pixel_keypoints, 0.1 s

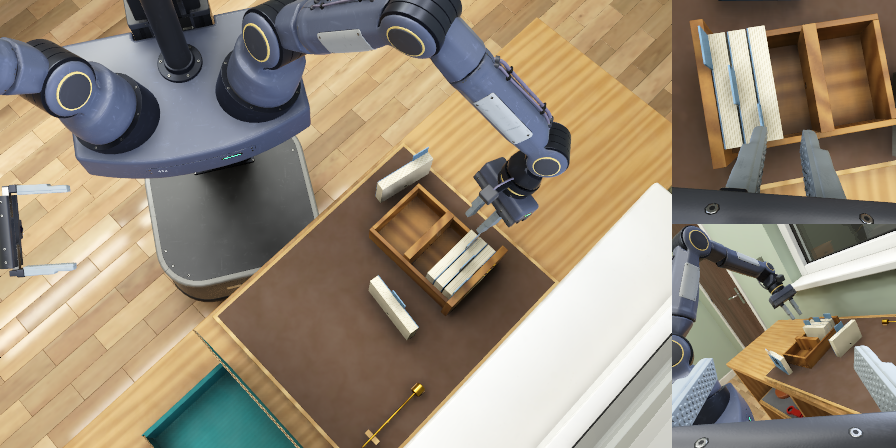R -422 6 1074, 99 -6 10, 6 100 7, 110. L 265 -10 1286, -33 49 81, -50 -82 29, 26. Base. Camera 1369, 0 -33 -94

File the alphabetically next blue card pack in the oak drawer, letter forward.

R151512500 L671438500629464503636497502 B500500500
